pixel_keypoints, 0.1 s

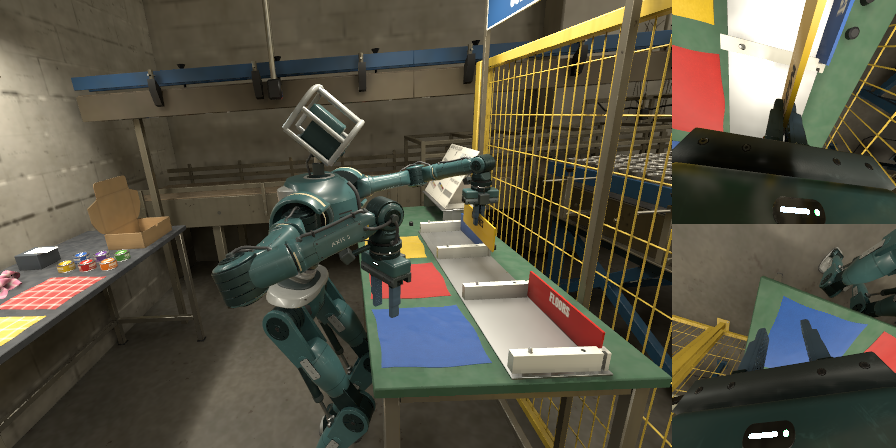R 108 177 749, 6 95 31, -52 -24 82, 46. L 510 -8 1235, 6 94 34, 100 -5 -5, 4. Base. Camera 559, -7 -95 -30

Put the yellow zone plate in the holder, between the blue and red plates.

R547544500 L652450472651499473647499473 B500500500
